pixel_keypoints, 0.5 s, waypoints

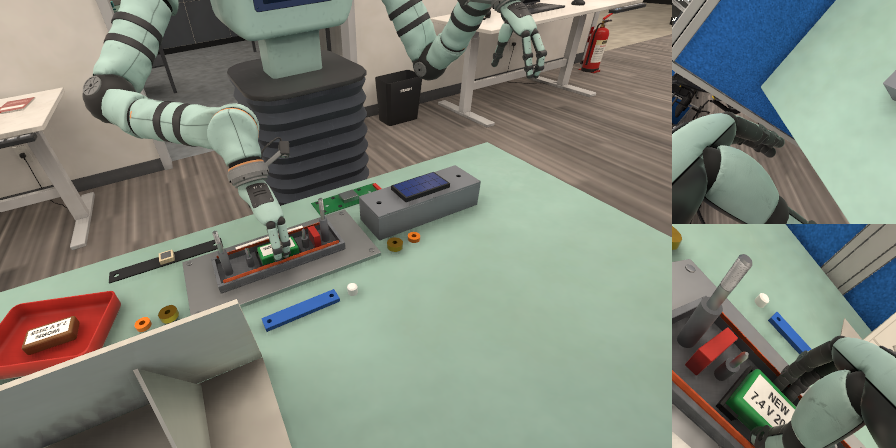R -99 37 649, 8 80 60, 40 52 -75, 34, tips 13 16 105, 17 63 105, 3 62 105. L 356 -316 764, 9 79 60, -40 -52 75, 81, tips 13 10 103, 18 -89 104, 3 -90 105. Base. Camera 1293, -9 -79 -60

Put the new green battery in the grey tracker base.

R428441499436516503446545496t500497500i500502500m500504501 L687163499657258500694274500 B500500500
